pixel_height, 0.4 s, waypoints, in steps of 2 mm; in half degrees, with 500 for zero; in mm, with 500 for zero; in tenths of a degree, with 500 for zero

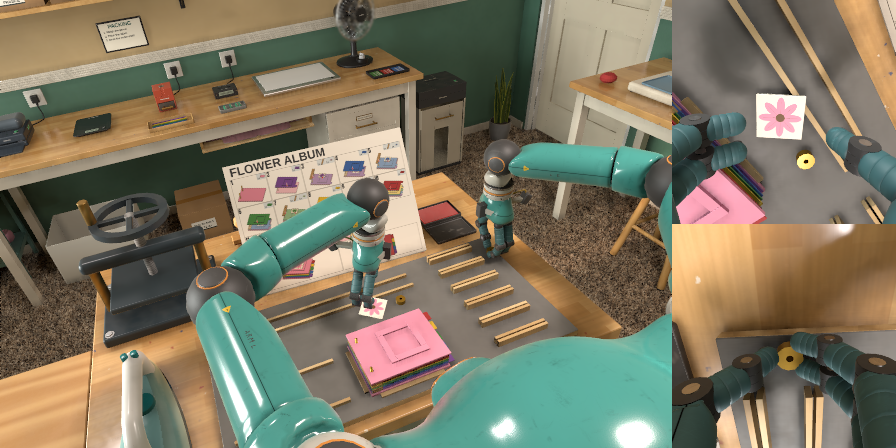R 287 727 863, -1 100 1, 34 1 -94, 10, tips 0 -13 144, 12 13 145, -12 16 146. L -1 682 708, -4 99 11, 29 -9 95, 57, tips 0 40 140, 12 -34 134, -12 -34 134. Base. Camera 1638, -6 59 81, 100 10 0

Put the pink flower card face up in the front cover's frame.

R490246456500500500490t500509496i500494497m500490496 L368292472501501500494t500495496i500501498m500501498 B500500500
